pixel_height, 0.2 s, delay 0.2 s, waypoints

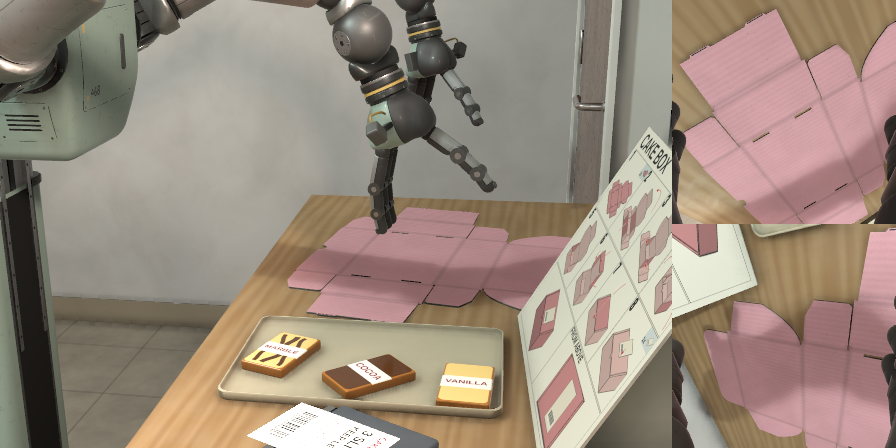R 122 345 1189, 39 91 -14, -86 41 29, 126, tips 0 -75 145, 23 74 147, 0 74 147, -23 74 147. L 186 332 1632, 22 96 -15, 62 -26 -74, 126, tips 0 76 145, 23 -74 147, 0 -74 147, -23 -74 147. Base. Camera 508, 0 30 95, 100 2 0

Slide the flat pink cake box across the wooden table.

R432199163i500500500m500500500r500500500 L483133163486450490500 B500500500
